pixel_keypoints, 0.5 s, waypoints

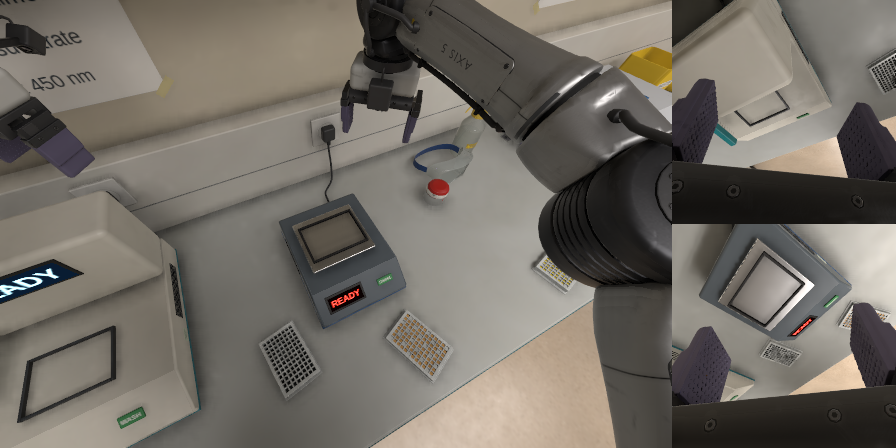R 72 -171 441, 0 55 84, 96 22 -15, 94. L -388 -93 336, 0 55 84, 96 22 -15, 94. Base. Camera 610, 0 -55 -84

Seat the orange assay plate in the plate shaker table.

R566320535520411515583417540 L111244500 B500500500
